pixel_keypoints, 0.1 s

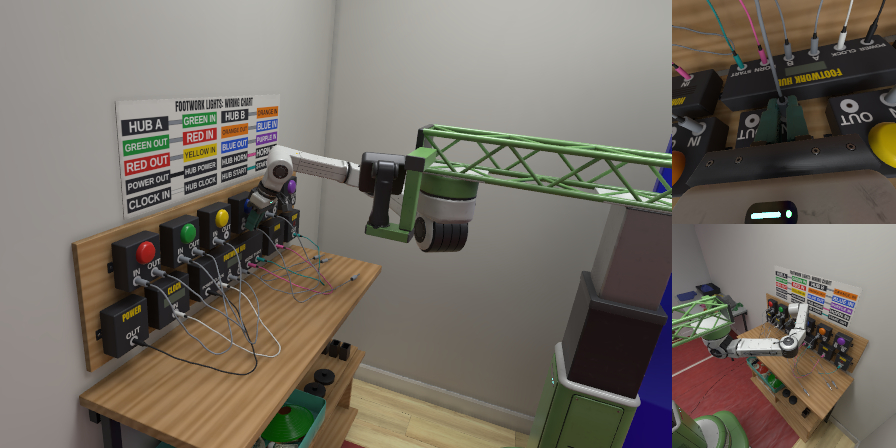R -270 3 1423, -46 78 43, -36 28 -89, 14. Base. Camera 753, 9 -94 -33

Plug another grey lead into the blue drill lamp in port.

R427455503413498499411500508
